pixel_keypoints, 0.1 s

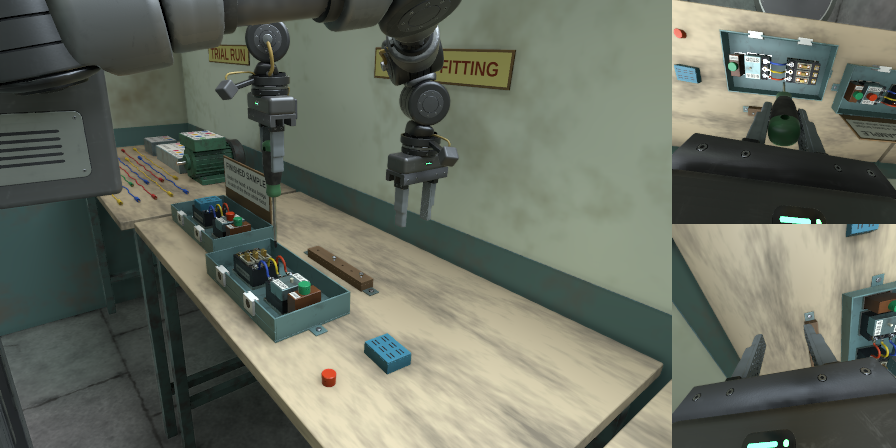R 144 -14 840, -2 93 37, -81 20 -56, 54. L -116 -112 821, -1 93 36, -49 -32 81, 34. Camera 1272, 2 -93 -36

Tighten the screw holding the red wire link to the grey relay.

R582393500 L441308476438411457448413498
